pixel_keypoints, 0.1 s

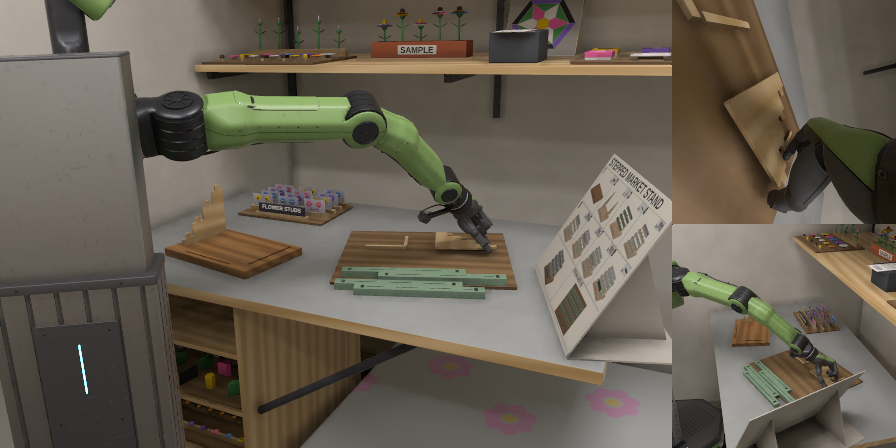R 363 49 1584, 61 79 9, 16 -24 96, 31, tips 15 15 124, 15 78 125, 6 43 74, -10 40 66. Base. Camera 559, -3 -95 -30

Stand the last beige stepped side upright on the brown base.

R618472500649535498648526502t500500500i500500500m500500500r500500500 B500500500
